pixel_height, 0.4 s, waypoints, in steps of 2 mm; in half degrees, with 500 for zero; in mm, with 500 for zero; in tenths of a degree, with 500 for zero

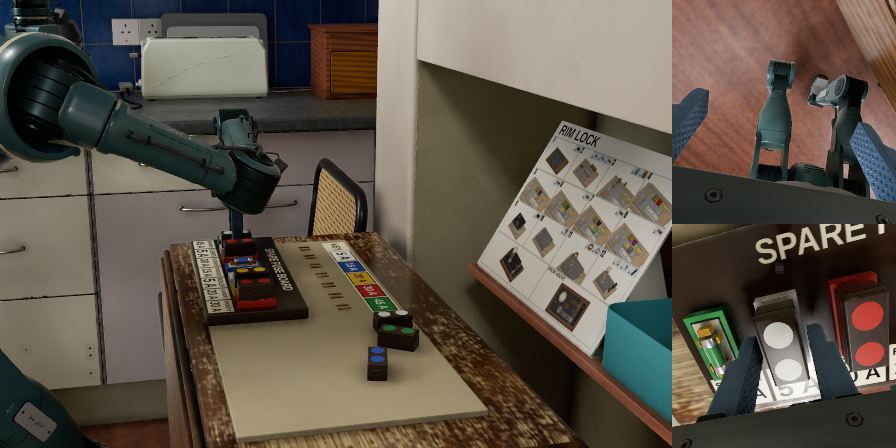R -186 480 1611, 0 100 0, 20 0 -98, 36. L -564 218 1680, 0 100 0, 80 0 -60, 110. Base. Camera 1294, 0 27 96, 100 -1 0

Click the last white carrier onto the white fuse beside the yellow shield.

R236222418500500500500 L036089538 B500500500
